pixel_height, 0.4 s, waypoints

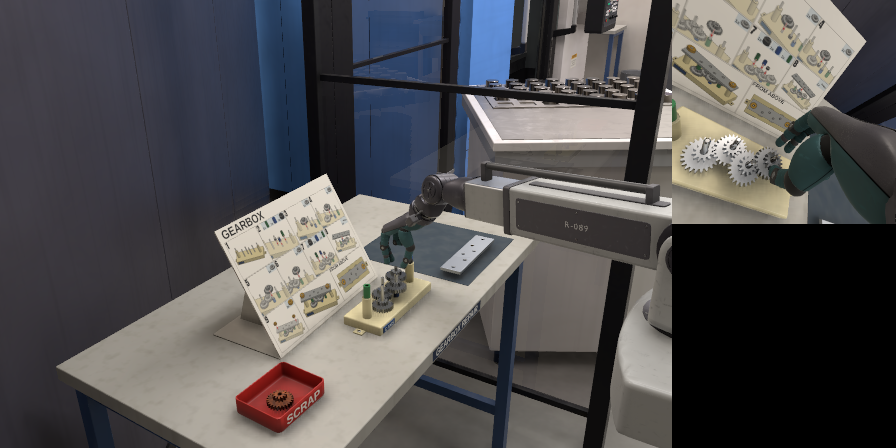R 123 677 1354, -1 100 -3, -73 1 69, 28, tips 15 26 122, 24 69 123, 6 69 122, -8 31 75, -18 31 68. Base. Camera 778, -1 39 92, 100 3 0

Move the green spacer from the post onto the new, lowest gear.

R388247151500500500501t500500500i500500500m500500500r499501502l500501502 B500500500
